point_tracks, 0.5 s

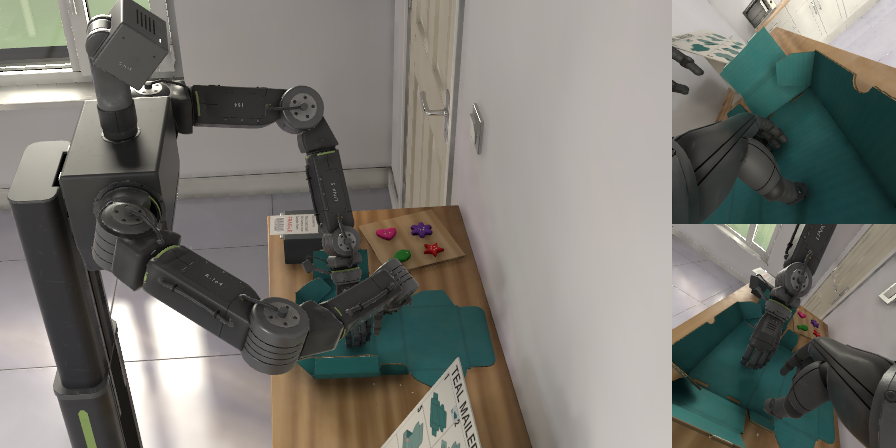R 81 192 1812, -9 81 57, 7 -57 82, 23, tips 13 14 105, 13 62 106, 5 36 62, -8 33 55, -18 33 50. L 25 237 1976, 2 80 60, -24 -58 78, 56, tips 13 -4 104, 18 -73 105, 4 -73 104, -10 -75 102, -23 -76 91. Base. Camera 1397, -2 -80 -60
0: (383.3, 272.6, 1.743)
1: (375.7, 327.2, 1.794)
2: (376.5, 313.1, 1.829)
3: (0.013, 0.014, 0.105)
4: (0.013, 0.062, 0.106)
5: (0.005, 0.036, 0.062)
6: (-0.008, 0.033, 0.055)
7: (-0.018, 0.033, 0.050)
10: (345.8, 290.6, 1.904)
11: (342.1, 320.8, 2.006)
12: (350.7, 344.5, 1.947)
13: (0.013, -0.004, 0.104)
14: (0.018, -0.073, 0.105)
15: (0.004, -0.073, 0.104)
16: (-0.010, -0.075, 0.102)
17: (-0.023, -0.076, 0.091)
base: (0.000, 0.000, 0.000)

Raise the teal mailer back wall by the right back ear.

0: (409.4, 289.4, 1.731)
1: (397.8, 340.8, 1.789)
2: (396.6, 329.3, 1.815)
3: (0.013, 0.018, 0.105)
4: (0.013, 0.060, 0.106)
6: (-0.008, 0.034, 0.055)
10: (345.8, 294.8, 1.914)
11: (342.0, 324.4, 2.016)
12: (350.6, 348.3, 1.957)
13: (0.013, -0.006, 0.105)
14: (0.017, -0.074, 0.106)
15: (0.003, -0.075, 0.106)
